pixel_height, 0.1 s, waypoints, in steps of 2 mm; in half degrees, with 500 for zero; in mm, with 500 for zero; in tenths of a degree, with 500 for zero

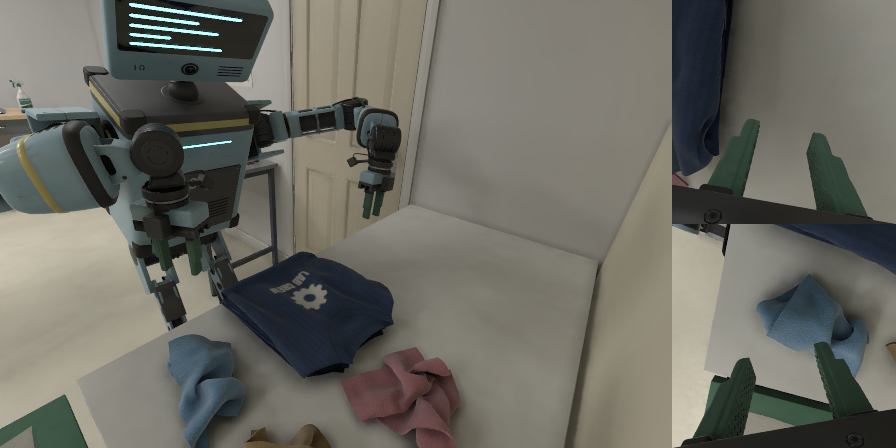R -266 322 482, -1 100 1, 98 1 -18, 48. L 118 356 835, -9 99 -10, 65 13 75, 39. Base. Camera 1353, 2 43 90, 100 -4 0

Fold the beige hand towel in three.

R191278512500552500503 L371212498 B500500500
